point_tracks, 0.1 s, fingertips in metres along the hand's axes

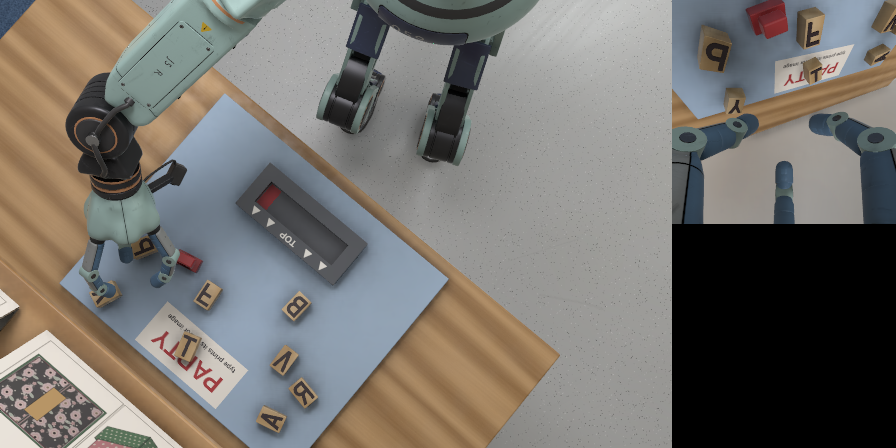R -266 63 1255, -4 73 68, 31 65 -69, 53, tips 0 -35 147, 30 17 146, -30 18 146. Base. Camera 1386, 0 -12 -99
0: (119.1, 202.5, 1.173)
1: (125.0, 252.8, 1.280)
2: (134.1, 291.9, 1.229)
3 thumb: (0.000, -0.035, 0.147)
4 index: (0.030, 0.017, 0.146)
5 middle: (-0.030, 0.018, 0.146)
base: (0.000, 0.000, 0.000)

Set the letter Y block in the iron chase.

0: (104.8, 202.0, 1.180)
1: (122.3, 253.2, 1.287)
2: (122.6, 292.3, 1.232)
3 thumb: (0.000, -0.035, 0.146)
4 index: (0.030, 0.018, 0.146)
